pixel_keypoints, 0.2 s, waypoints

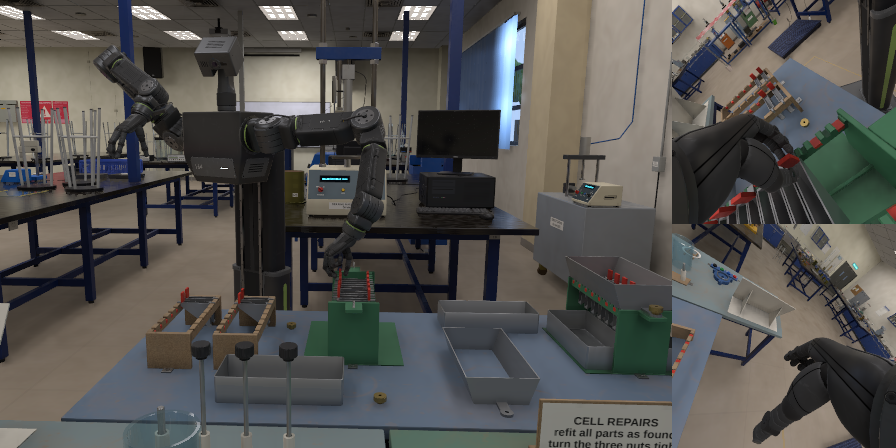R -584 -199 1520, -1 99 17, -54 14 -83, 81, tips 13 -10 103, 18 89 104, 3 90 105, -11 90 102, -24 88 86. L 11 135 1470, 13 97 21, 99 -13 -5, 17, tips 12 -24 104, 20 -54 105, 5 -54 105, -8 -34 53, -18 -33 48. Base. Camera 562, 1 -99 -17

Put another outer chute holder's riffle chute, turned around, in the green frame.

R294331500311394500281396500 L496497498511558498494562498t500500500i500500500m501499500r500500501l500500500 B500500500
